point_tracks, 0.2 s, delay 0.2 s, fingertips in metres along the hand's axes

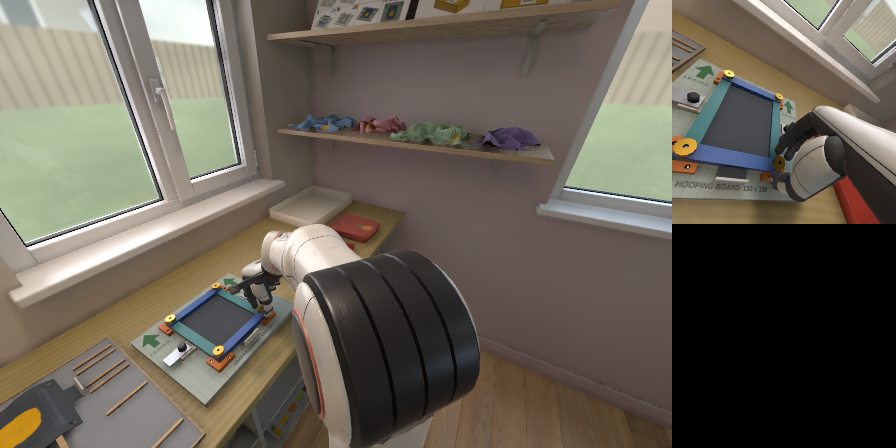R -218 242 764, -1 88 48, -64 -37 67, 30, tips 21 40 176, 34 92 178, 9 92 178, -14 58 93, -31 56 84. Base. Camera 1452, 0 -87 -49
0: (255.4, 273.1, 0.707)
1: (265.0, 310.0, 0.747)
2: (257.4, 300.1, 0.781)
3 thumb: (0.021, 0.040, 0.176)
4 index: (0.034, 0.092, 0.178)
5 middle: (0.009, 0.092, 0.178)
6 ring: (-0.014, 0.058, 0.093)
7 little: (-0.031, 0.056, 0.084)
base: (0.000, 0.000, 0.000)

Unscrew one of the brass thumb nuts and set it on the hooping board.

0: (254.5, 273.3, 0.705)
1: (262.1, 311.2, 0.742)
2: (259.0, 299.3, 0.783)
4 index: (0.034, 0.092, 0.177)
6 ring: (-0.014, 0.057, 0.094)
7 little: (-0.030, 0.056, 0.084)
